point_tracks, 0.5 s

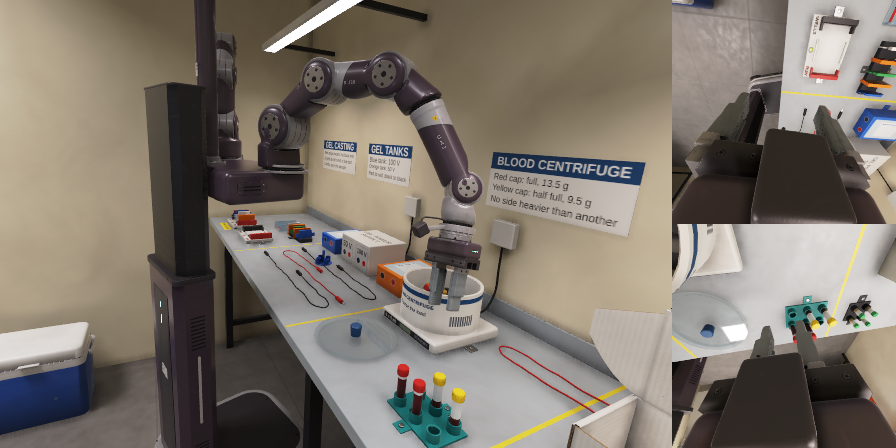R 212 153 715, -17 98 0, 57 10 -82, 33. L -447 -204 1498, -5 97 22, 93 -3 36, 94. Base. Camera 464, 5 -97 -23
0: (453.5, 240.5, 0.715)
1: (432.3, 297.1, 0.737)
2: (454.3, 304.5, 0.693)
10: (225.9, 143.5, 1.471)
11: (240.6, 173.5, 1.519)
12: (211.8, 173.1, 1.477)
base: (0.000, 0.000, 0.000)

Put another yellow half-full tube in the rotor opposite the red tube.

0: (457.2, 253.3, 0.645)
1: (431.0, 316.7, 0.652)
2: (461.3, 324.9, 0.623)
10: (226.0, 143.5, 1.471)
11: (240.6, 173.6, 1.519)
12: (211.8, 173.1, 1.477)
